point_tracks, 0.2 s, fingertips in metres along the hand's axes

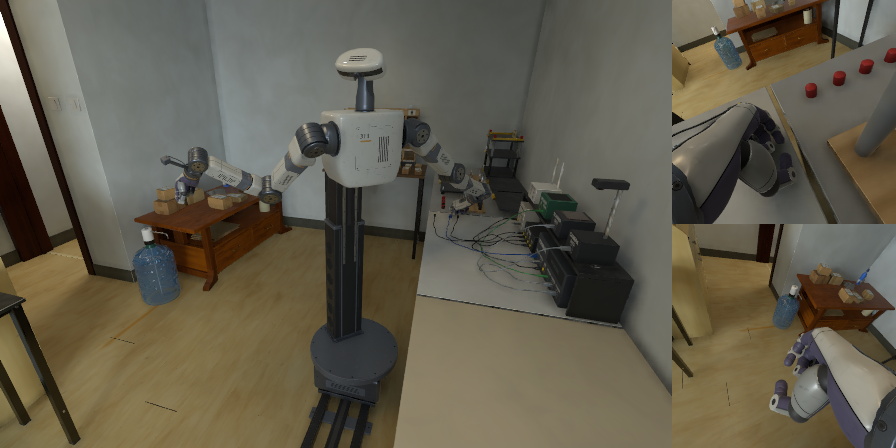R -618 -82 1323, -27 94 20, -54 -32 78, 11, tips 17 28 106, 17 66 108, 7 43 74, -10 40 66, -21 39 59. L 717 -59 1976, 14 71 69, 94 13 -32, 6, tips 18 -32 105, 18 -62 106, 6 -43 73, -10 -40 65, -21 -40 59. Base. Camera 719, -1 -92 -39
0: (183.2, 172.5, 1.299)
1: (178.3, 203.3, 1.310)
2: (176.9, 201.1, 1.335)
3 thumb: (0.017, 0.028, 0.106)
4 index: (0.017, 0.066, 0.108)
5 middle: (0.007, 0.043, 0.074)
6 ring: (-0.010, 0.040, 0.066)
7 little: (-0.021, 0.039, 0.059)
10: (459.5, 197.5, 1.893)
11: (459.5, 213.3, 1.971)
12: (454.9, 212.8, 1.980)
13 thumb: (0.018, -0.032, 0.105)
14 index: (0.018, -0.062, 0.106)
15 middle: (0.006, -0.043, 0.073)
16 ring: (-0.010, -0.040, 0.065)
17 little: (-0.021, -0.040, 0.059)
base: (0.000, 0.000, 0.000)

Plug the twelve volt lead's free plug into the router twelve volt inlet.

0: (183.2, 172.5, 1.298)
1: (178.3, 203.3, 1.310)
2: (176.8, 201.1, 1.335)
4 index: (0.018, 0.066, 0.108)
6 ring: (-0.010, 0.041, 0.066)
10: (459.3, 199.0, 1.881)
11: (459.5, 214.9, 1.960)
12: (454.3, 214.3, 1.969)
13 thumb: (0.017, -0.029, 0.107)
14 index: (0.018, -0.065, 0.108)
15 middle: (0.006, -0.044, 0.074)
16 ring: (-0.010, -0.040, 0.066)
17 little: (-0.021, -0.039, 0.060)
